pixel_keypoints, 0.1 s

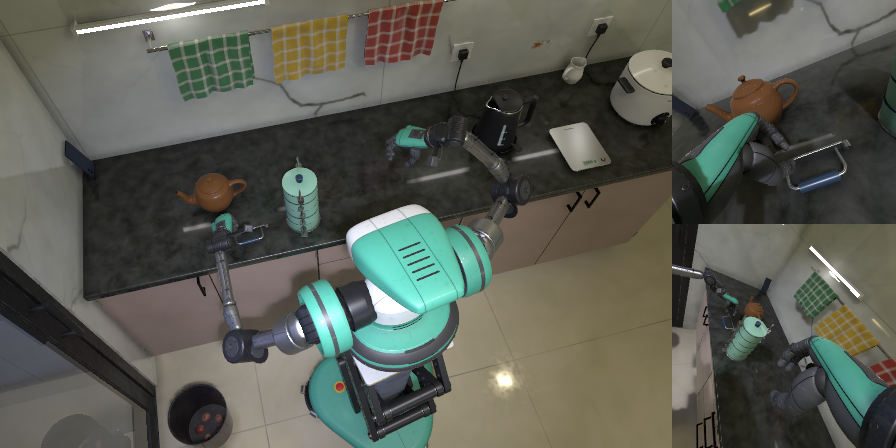R 186 -190 1564, -15 44 88, -88 -47 9, 36, tips 15 21 124, 24 72 125, 6 72 125, -10 40 66, -21 39 59. L -348 18 1883, 22 25 94, 38 87 -32, 6, tips 15 -32 124, 16 -62 125, 6 -44 74, -10 -40 66, -21 -39 60. Base. Camera 2518, -1 -52 -85

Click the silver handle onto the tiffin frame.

R573366500572409500553394500t500500500m500500500r500500500l500500499 L391491497401511498400501498t500500500i500500500m500500500r500500499l500500500 B500500500
